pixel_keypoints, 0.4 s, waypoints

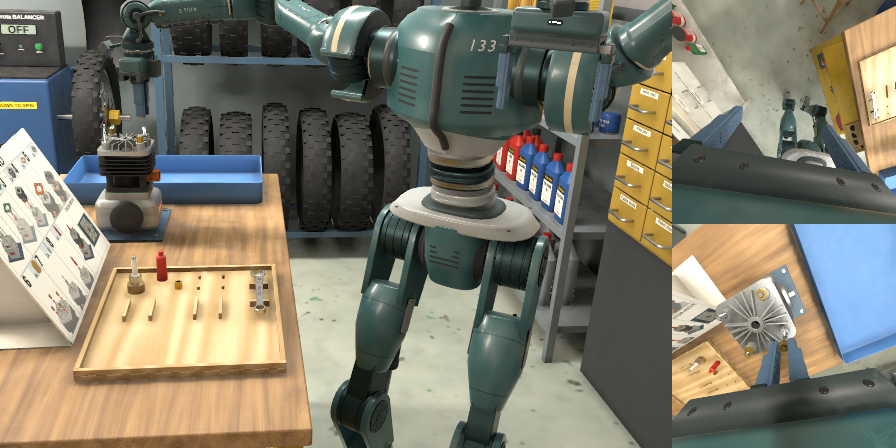R -438 -258 1589, -3 93 36, 13 -36 93, 12. L 277 -155 920, -3 93 36, -86 -21 46, 110. Base. Camera 617, 3 -93 -36

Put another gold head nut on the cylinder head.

R304255502306336506310334499 L723180500 B500500500
